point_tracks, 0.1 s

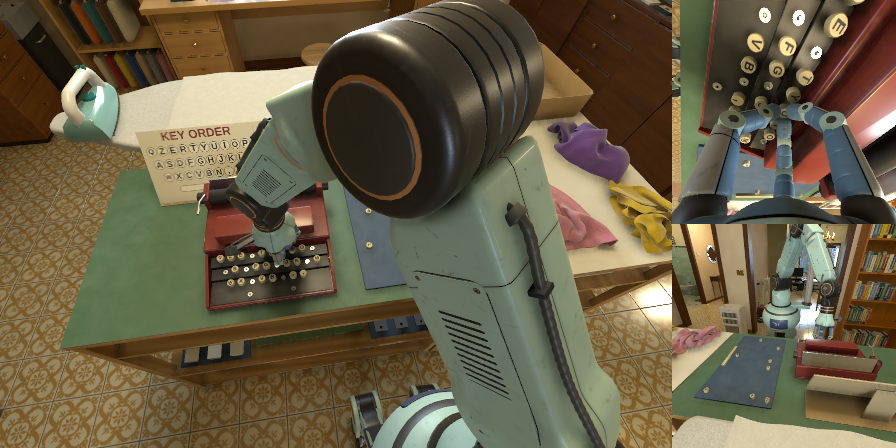R -128 56 707, -1 44 90, -9 -90 43, 8, tips 0 -13 146, 10 6 146, -10 6 147. Base. Head -8 56. Camera 1515, 0 -56 -83
0: (271.3, 224.9, 0.599)
1: (280.5, 252.7, 0.701)
2: (280.3, 241.5, 0.713)
3: (0.000, -0.013, 0.146)
4: (0.010, 0.006, 0.146)
5: (-0.010, 0.006, 0.147)
base: (0.000, 0.000, 0.000)
head: (-0.138, 0.980)

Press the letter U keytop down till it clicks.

0: (270.9, 224.6, 0.598)
1: (280.2, 252.6, 0.700)
2: (280.5, 241.2, 0.712)
5: (-0.010, 0.007, 0.146)
head: (-0.138, 0.978)
